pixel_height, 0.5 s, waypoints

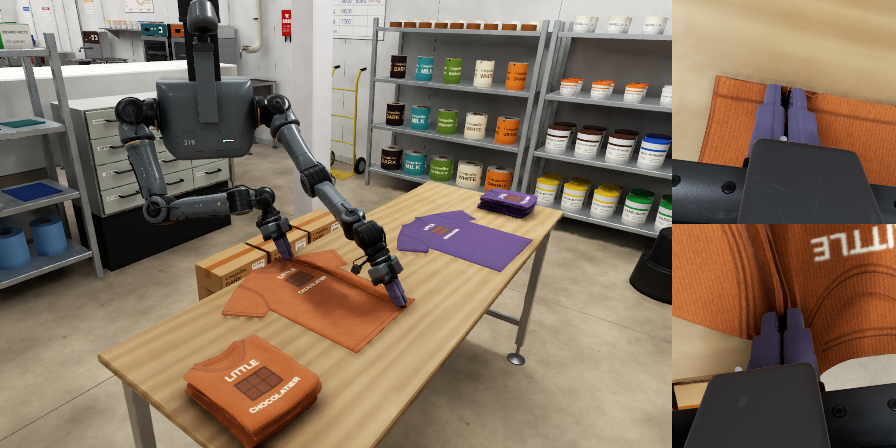R -145 711 1354, 41 86 -30, -60 0 -80, 7. L 201 710 1092, 46 82 -34, -60 0 -80, 7. Base. Camera 730, 1 40 92, 100 -2 0

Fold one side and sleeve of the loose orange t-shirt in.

R286255018500500500501 L399301018500500500501 B500500500
